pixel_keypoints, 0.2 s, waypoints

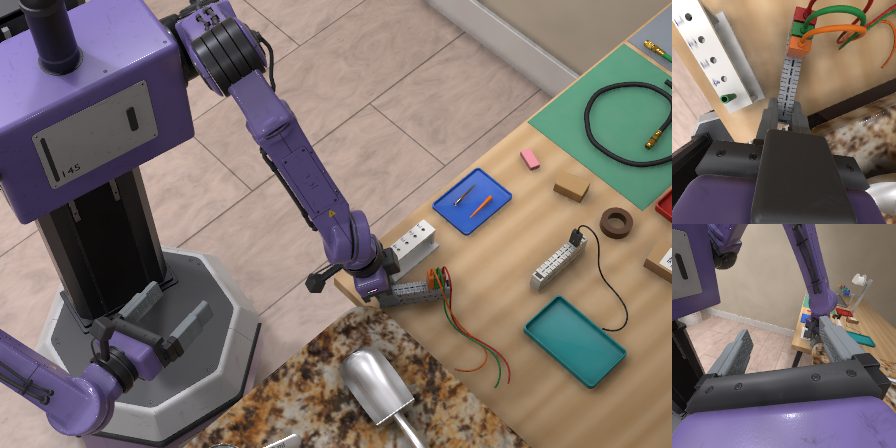R -232 115 1640, 57 -64 51, 79 24 -57, 94. L 89 116 1897, 35 46 82, 16 83 -53, 19. Camera 1701, -1 -54 -84

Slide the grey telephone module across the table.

R291697503319597503373630503 L510550502534607503532586500
